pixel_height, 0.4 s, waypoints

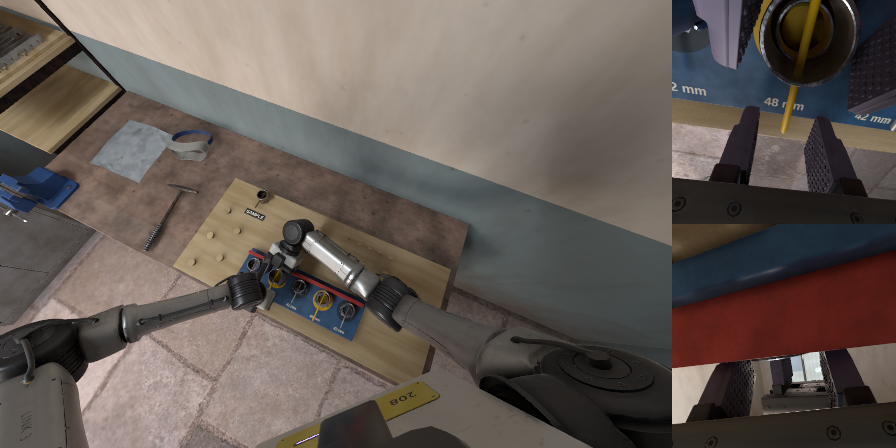R -195 753 115, -48 57 -66, 81 0 -59, 54. L -225 762 51, -1 100 0, 91 0 -42, 40. Base. Head -19 69. Camera 829, 0 93 36, 100 0 0

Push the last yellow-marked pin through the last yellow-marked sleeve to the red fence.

R279261125500500500500 L253303123499500500500 B500500500
